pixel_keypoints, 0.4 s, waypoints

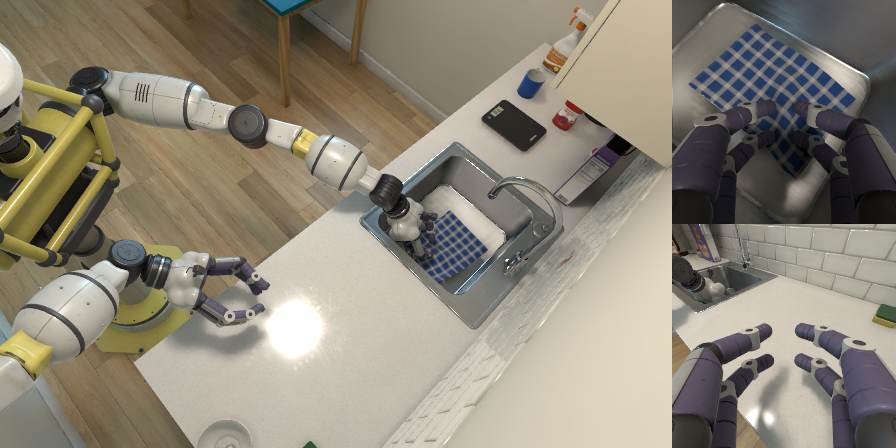R -221 203 1157, 86 33 39, -12 87 -47, 37, tips 29 -31 234, 29 31 234, -29 31 234, -29 -31 234. L 318 79 1553, 48 53 70, -25 84 -47, 28, tips 29 28 233, 29 -25 232, -29 -28 232, -29 26 232. Camera 2160, 8 -47 -88

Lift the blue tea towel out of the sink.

R376592501421597499417622502t500500500i500500500m500500500r500500500 L574506501584542499586521503t500500501i500501500m500501501r500498500
